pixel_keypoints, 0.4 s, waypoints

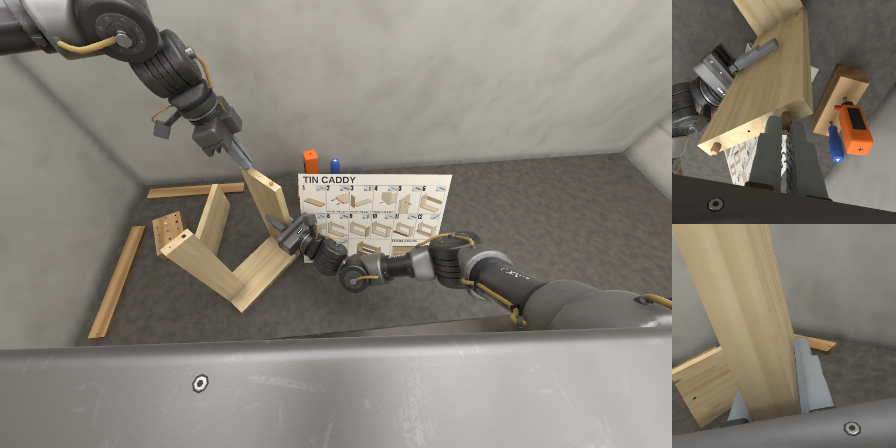R -179 -24 699, -79 -52 33, 62 -67 42, 18. L -203 -141 550, 27 49 83, -12 -84 54, 6. Base. Camera 764, 0 -53 -85

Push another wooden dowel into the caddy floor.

R468520501434490505439483495 L375349534411409525411418532 B500500499
